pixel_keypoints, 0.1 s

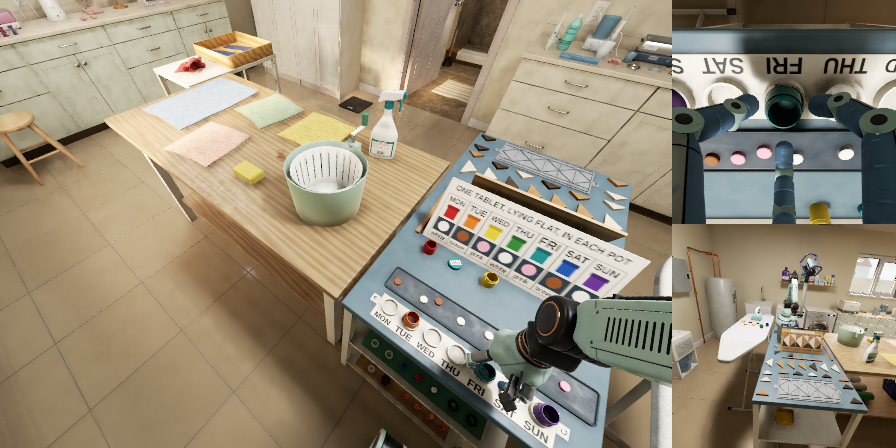R 329 304 544, 0 64 77, -36 -72 60, 48, tips 0 -32 147, 27 16 146, -28 17 147. Base. Camera 665, 0 -64 -77

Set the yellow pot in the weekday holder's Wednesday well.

R692662512670710514648667505t500501500i500500501m501499500 B500500500
